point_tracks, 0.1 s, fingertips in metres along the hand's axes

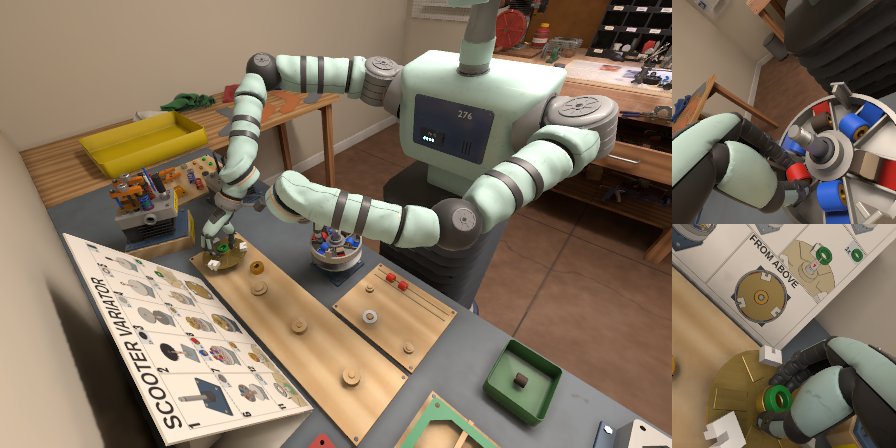R -288 64 770, 2 76 65, -76 44 -49, 23, tips 12 20 104, 20 55 105, 5 56 105. L -35 23 715, 4 75 66, -25 64 -72, 6, tips 15 -25 105, 14 -51 106, 6 -38 53. Base. Camera 580, -4 -75 -66
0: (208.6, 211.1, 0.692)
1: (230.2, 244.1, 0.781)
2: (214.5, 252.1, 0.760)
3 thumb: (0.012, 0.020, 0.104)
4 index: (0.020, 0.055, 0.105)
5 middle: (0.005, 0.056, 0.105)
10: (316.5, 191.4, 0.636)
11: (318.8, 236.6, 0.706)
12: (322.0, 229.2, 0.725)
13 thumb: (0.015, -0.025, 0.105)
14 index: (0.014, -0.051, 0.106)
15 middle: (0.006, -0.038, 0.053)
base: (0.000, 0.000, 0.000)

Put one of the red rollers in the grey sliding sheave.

0: (208.6, 210.7, 0.692)
1: (227.4, 245.2, 0.776)
2: (217.4, 250.3, 0.763)
3 thumb: (0.013, 0.034, 0.101)
4 index: (0.019, 0.047, 0.103)
5 middle: (0.005, 0.050, 0.103)
10: (316.6, 192.0, 0.638)
11: (318.9, 237.3, 0.707)
12: (322.2, 229.5, 0.727)
13 thumb: (0.014, -0.024, 0.105)
14 index: (0.015, -0.051, 0.106)
15 middle: (0.006, -0.037, 0.053)
